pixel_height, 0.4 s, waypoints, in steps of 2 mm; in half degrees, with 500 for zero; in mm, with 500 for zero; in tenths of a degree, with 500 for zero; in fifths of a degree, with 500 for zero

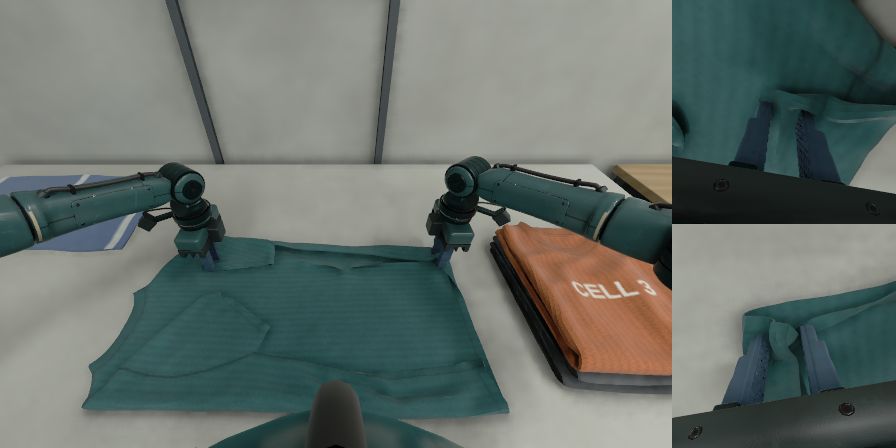R 232 492 442, -1 100 0, 0 0 -100, 29. L -276 498 432, -2 100 1, 1 -1 100, 22. Base. Head 0 42. Camera 1335, 0 67 74, 100 0 0

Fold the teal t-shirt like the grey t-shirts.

R438255421499500500494 L212261417499499500495 B500500500 E500499
